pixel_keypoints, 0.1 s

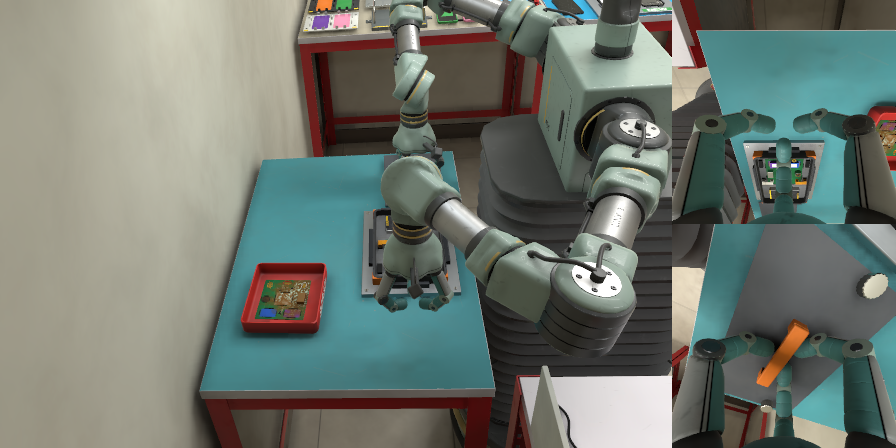R 184 -107 1428, 9 78 62, -99 3 10, 23, tips 0 -21 132, 16 10 132, -16 9 132. L 127 129 1003, 8 78 62, -89 34 -31, 22, tips 0 20 132, 16 -10 133, -16 -10 133. Base. Camera 825, -9 -78 -62

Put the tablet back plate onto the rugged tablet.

R576365501585431501570432501t500504500i497499500m503498500 L575533500564624499587607501t500500499i501500500m500500500 B500500500
